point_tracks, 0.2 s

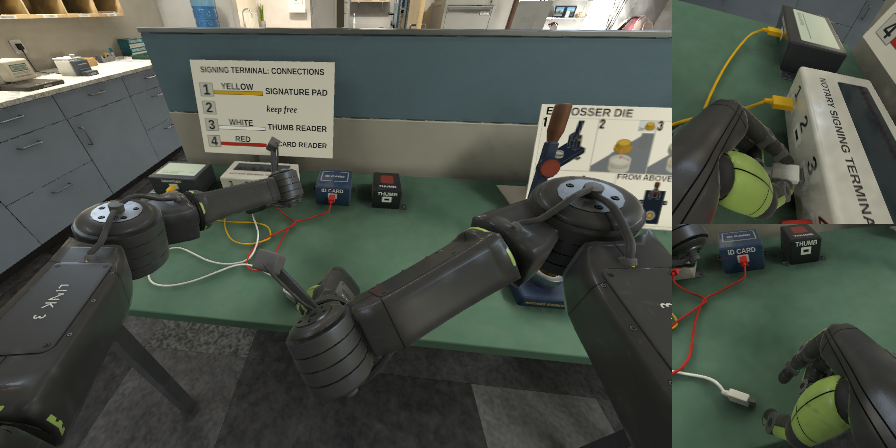R -44 128 465, -47 39 79, 61 -50 61, 16, tips 15 25 124, 15 69 126, 6 44 74, -10 40 66, -22 39 59. L -215 -85 765, 0 -2 100, 99 -13 0, 1, tips 6 -35 123, 16 -58 127, 7 -45 63, -10 -43 56, -22 -42 51. Base. Head 5 39. Camera 452, 0 -78 -63
0: (344.1, 281.3, 0.371)
1: (302.9, 303.0, 0.454)
2: (316.5, 289.3, 0.476)
3: (0.015, 0.025, 0.124)
4: (0.015, 0.069, 0.126)
5: (0.006, 0.044, 0.074)
6: (-0.010, 0.040, 0.066)
7: (-0.022, 0.039, 0.059)
10: (246.8, 188.8, 0.645)
11: (264.2, 193.0, 0.765)
12: (256.8, 194.0, 0.765)
13: (0.006, -0.035, 0.123)
14: (0.016, -0.058, 0.127)
15: (0.007, -0.045, 0.063)
16: (-0.010, -0.043, 0.056)
17: (-0.022, -0.042, 0.051)
base: (0.000, 0.000, 0.000)
head: (0.093, 0.681)

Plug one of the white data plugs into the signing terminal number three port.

0: (344.1, 281.2, 0.371)
1: (302.9, 303.0, 0.454)
2: (316.5, 289.4, 0.476)
4: (0.015, 0.069, 0.125)
5: (0.006, 0.043, 0.073)
7: (-0.021, 0.039, 0.059)
10: (248.0, 187.4, 0.649)
11: (265.0, 191.5, 0.769)
12: (258.2, 192.4, 0.769)
13: (0.018, -0.061, 0.113)
14: (0.022, -0.028, 0.112)
15: (0.007, -0.044, 0.063)
head: (0.092, 0.681)
